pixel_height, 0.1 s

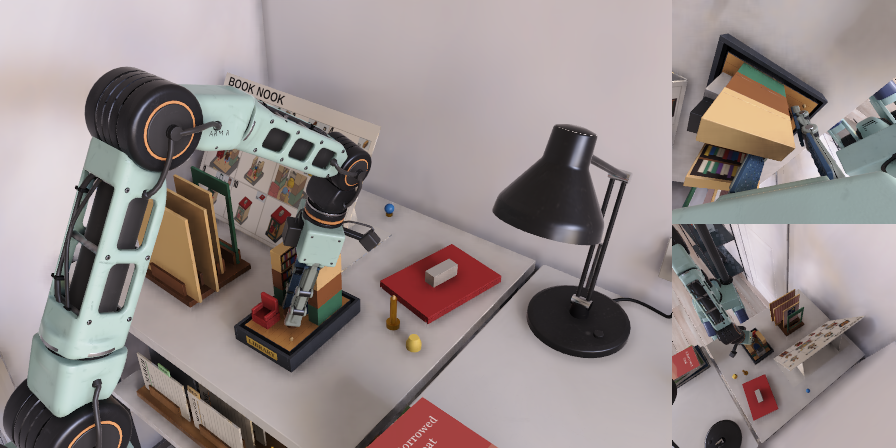R -90 749 851, -30 95 -4, 15 0 -99, 29. Base. Camera 817, -2 57 82, 100 3 0

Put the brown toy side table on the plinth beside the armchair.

R293306068500500500508 B500500500
